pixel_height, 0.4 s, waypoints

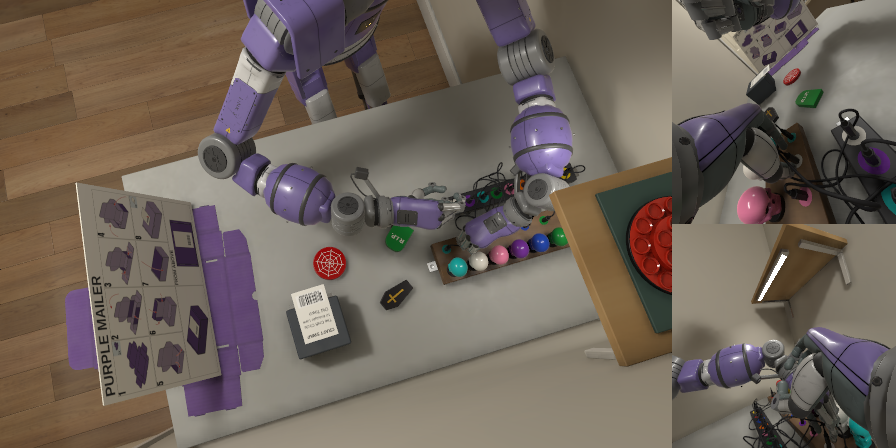R 246 963 299, 77 39 50, 64 -54 -55, 11, tips 18 29 106, 18 65 108, 6 44 74, -10 40 66. L 321 1123 231, -2 99 -15, 91 8 41, 13, tips 15 -27 124, 15 -67 125, 6 -43 77, -10 -40 66. Base. Camera 1181, 1 97 23, 100 -1 0

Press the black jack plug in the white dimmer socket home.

R452191218t500499500i500500500m500500500r500501499 L481242117500500500499t500499500i500501500m500500499r500500499 B500500500
